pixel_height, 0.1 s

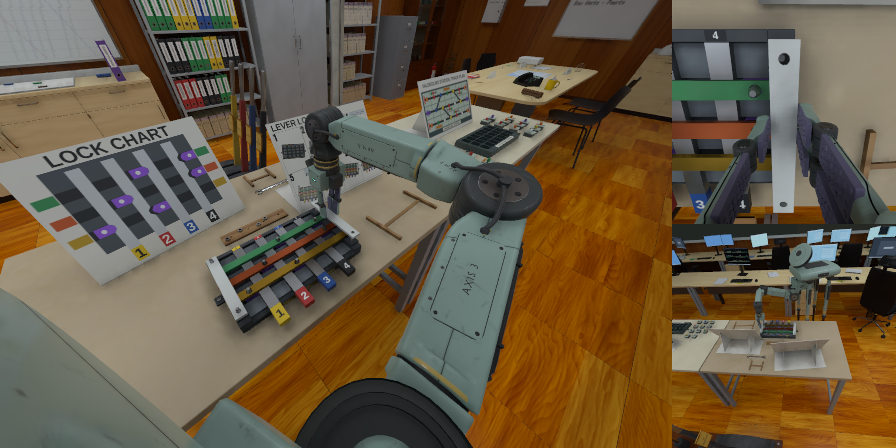R -23 430 520, 1 100 0, 77 0 64, 25. Base. Camera 513, 0 68 73, 100 0 0

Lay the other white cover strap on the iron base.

R327209081500500500489 B500500500
